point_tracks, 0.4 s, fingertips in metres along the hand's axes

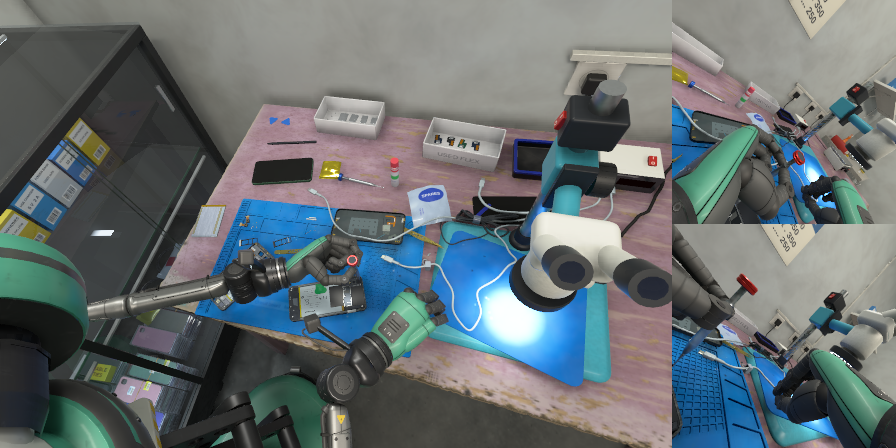R 158 146 648, 61 6 79, 46 -84 -29, 0, tips 14 39 124, 22 48 125, 4 50 125, -12 51 122, -28 53 109. L 45 82 653, 92 34 -21, -40 81 -43, 0, tips 17 -37 106, 19 -54 107, 6 -46 62, -10 -43 56, -22 -42 51. Camera 694, -15 -52 -84
0: (390.4, 313.3, 0.553)
1: (419.6, 308.1, 0.651)
2: (425.5, 299.5, 0.645)
3 thumb: (0.014, 0.039, 0.124)
4 index: (0.022, 0.048, 0.125)
5 middle: (0.004, 0.050, 0.125)
6 ring: (-0.012, 0.051, 0.122)
7 little: (-0.028, 0.053, 0.109)
10: (300.8, 244.8, 0.678)
11: (357.9, 272.8, 0.648)
12: (362.0, 263.3, 0.657)
13 thumb: (0.017, -0.037, 0.106)
14 index: (0.019, -0.054, 0.107)
15 middle: (0.006, -0.046, 0.062)
16 ring: (-0.010, -0.043, 0.056)
17 little: (-0.022, -0.042, 0.051)

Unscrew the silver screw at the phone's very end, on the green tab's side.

0: (390.5, 313.4, 0.553)
1: (419.6, 308.2, 0.651)
2: (425.6, 299.5, 0.645)
3 thumb: (0.015, 0.042, 0.123)
4 index: (0.022, 0.051, 0.125)
10: (310.1, 231.6, 0.690)
11: (355.1, 273.6, 0.648)
12: (362.3, 265.3, 0.655)
13 thumb: (0.019, -0.052, 0.097)
14 index: (0.022, -0.039, 0.097)
15 middle: (0.006, -0.045, 0.063)
16 ring: (-0.011, -0.043, 0.056)
